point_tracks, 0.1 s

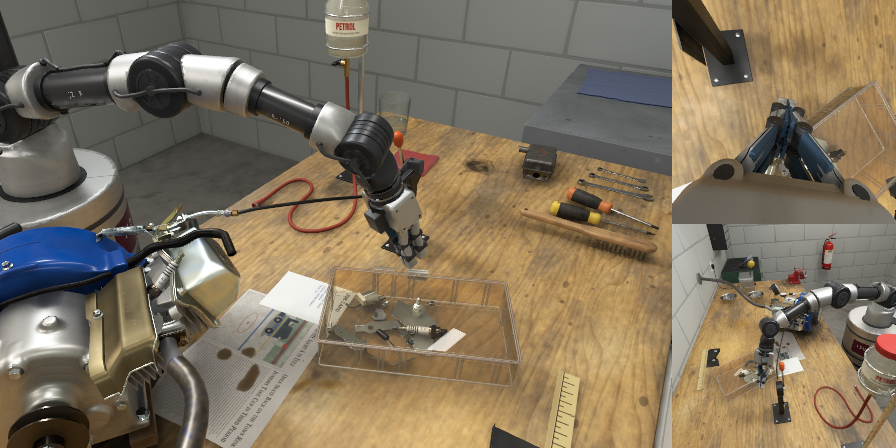R 141 53 935, 38 67 64, 55 39 -74, 0. Camera 637, -1 -83 -55
0: (392.1, 206.8, 0.858)
1: (408.6, 249.8, 0.942)
2: (415.9, 254.5, 0.927)

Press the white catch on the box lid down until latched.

0: (391.5, 211.3, 0.858)
1: (408.2, 254.1, 0.941)
2: (415.5, 258.8, 0.926)
